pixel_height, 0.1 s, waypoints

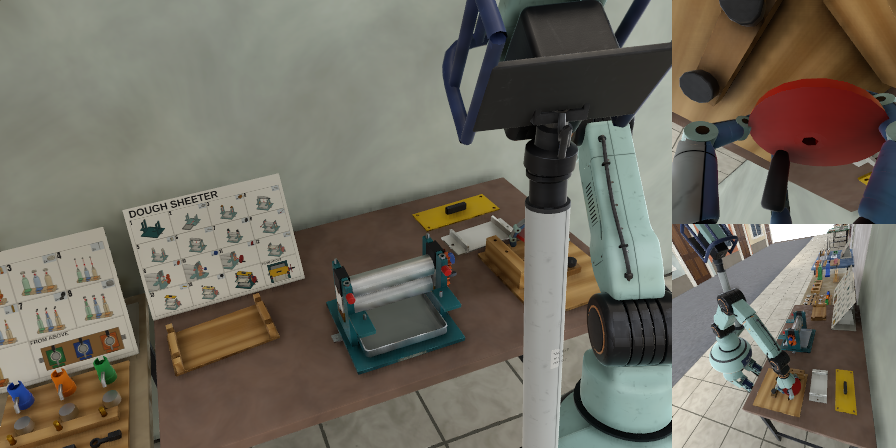R 482 925 1179, 6 99 8, -50 -4 87, 81, tips 0 -34 144, 73 40 138, -28 8 143. Base. Camera 978, -5 57 82, 100 10 0

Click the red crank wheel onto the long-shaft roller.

R545228092500500500485t500514495i485491506m523492489 B500500500
